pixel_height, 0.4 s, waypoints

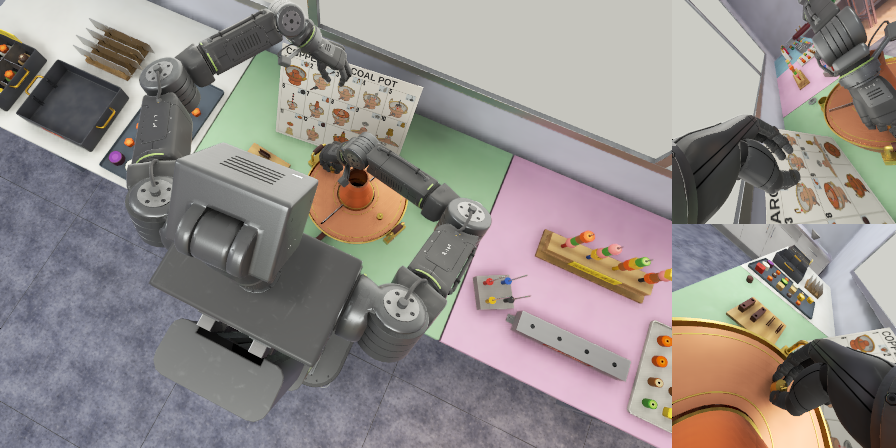R -12 1058 450, 7 100 -7, -82 10 57, 10, tips 12 27 104, 20 49 105, 5 51 105, -9 36 47, -18 35 43. L -5 895 628, 9 100 -2, -97 9 24, 21, tips 13 -23 105, 20 -56 106, 5 -56 105, -9 -34 55, -18 -33 50. Base. Camera 1228, 0 96 26, 100 0 0

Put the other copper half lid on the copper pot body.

R332166181500500500505t500497500i500503500m500502500r500500500l500500500 L334079333500500500501t500501500i500500500m500500500r500500499l500500500 B500500500
